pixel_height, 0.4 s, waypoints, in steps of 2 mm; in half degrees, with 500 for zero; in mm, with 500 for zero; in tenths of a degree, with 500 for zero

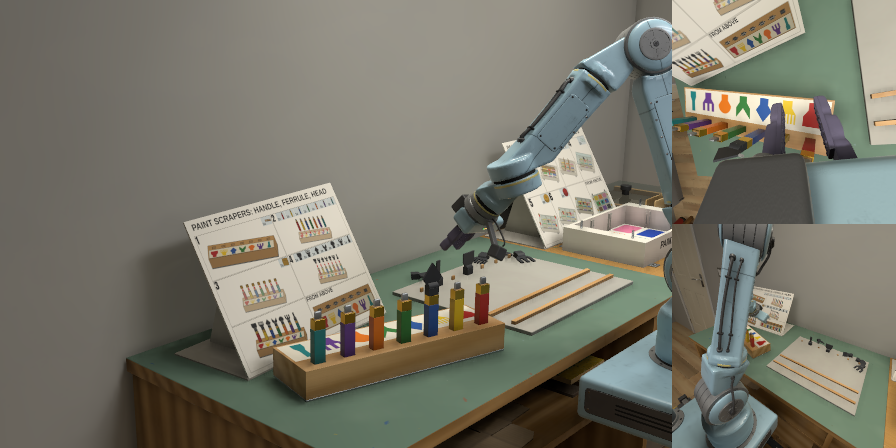R 213 479 1659, -55 76 35, 68 16 71, 30. Base. Camera 1526, 0 26 97, 100 0 0

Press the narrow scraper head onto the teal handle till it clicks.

R443237507482492479500 B500500500
